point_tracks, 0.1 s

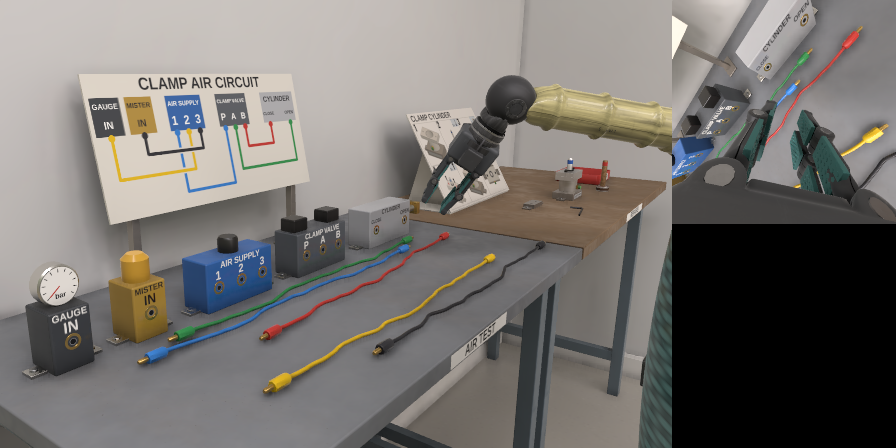R 204 -55 1184, -47 73 50, 85 53 2, 30. Camera 377, 0 -97 -25
0: (473.3, 147.8, 1.124)
1: (427.1, 188.7, 1.184)
2: (448.5, 202.2, 1.185)

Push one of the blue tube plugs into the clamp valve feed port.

0: (450.4, 156.2, 1.126)
1: (411.7, 198.3, 1.197)
2: (433.1, 211.8, 1.187)
